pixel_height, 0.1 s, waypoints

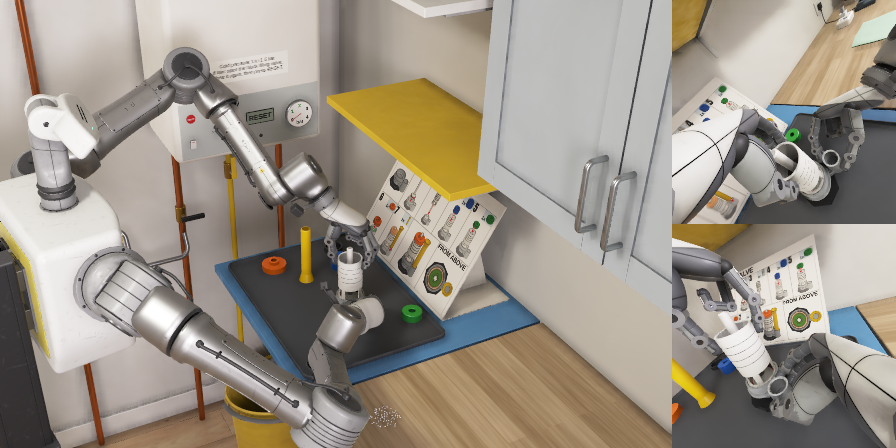R 34 1171 1593, -35 58 73, 90 0 43, 26, tips 14 26 135, 25 68 135, 6 69 134, -11 47 60. L 33 1081 1653, 1 100 0, -98 1 18, 48, tips 13 -19 134, 25 -84 136, 6 -81 135, -11 -46 61. Base. Camera 1224, 0 51 86, 100 0 0

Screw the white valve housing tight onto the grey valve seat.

R351308054499499499501t500499500i500501500m500501500r500499500 L349259144500501500502t500501500i500499500m500499500r500500500 B500499500
